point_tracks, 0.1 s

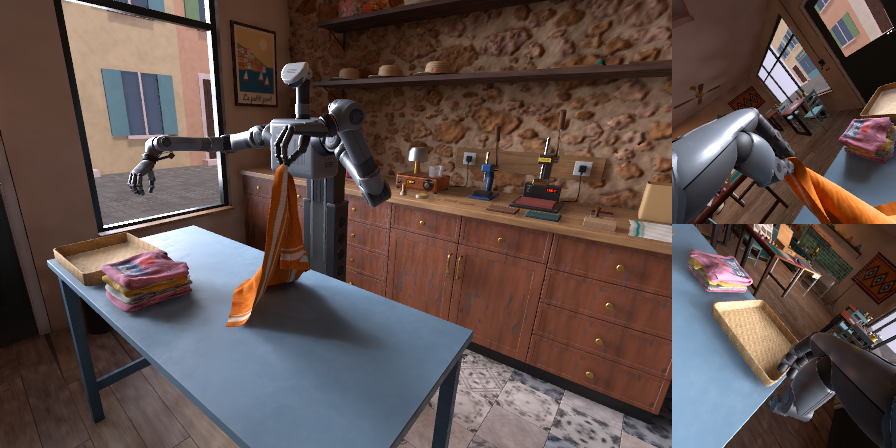R -857 -149 1554, -2 96 27, -31 25 -92, 35, tips 17 21 123, 26 72 125, 6 73 124, -15 73 121. L -139 -174 935, -45 89 9, 80 37 47, 2, tips 15 -36 123, 24 -52 125, 6 -57 125, -13 -48 122. Base. Camera 562, 2 -95 -30
0: (141.3, 163.0, 1.521)
1: (149.6, 188.9, 1.579)
2: (139.7, 190.9, 1.529)
3: (0.017, 0.021, 0.123)
4: (0.026, 0.072, 0.125)
5: (0.006, 0.073, 0.124)
6: (-0.015, 0.073, 0.121)
10: (303.5, 118.4, 0.924)
11: (287.2, 160.6, 0.940)
12: (280.2, 157.0, 0.930)
13: (0.015, -0.036, 0.123)
14: (0.024, -0.052, 0.125)
15: (0.006, -0.057, 0.125)
16: (-0.013, -0.048, 0.122)
base: (0.000, 0.000, 0.000)

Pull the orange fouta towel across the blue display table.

0: (141.2, 163.0, 1.521)
1: (149.6, 188.9, 1.579)
2: (139.7, 190.9, 1.529)
3: (0.017, 0.022, 0.123)
5: (0.006, 0.072, 0.124)
10: (308.4, 118.4, 0.905)
11: (291.4, 161.3, 0.918)
12: (284.9, 157.9, 0.908)
13: (0.022, -0.069, 0.107)
14: (0.022, -0.029, 0.114)
15: (0.006, -0.044, 0.119)
16: (-0.013, -0.048, 0.121)
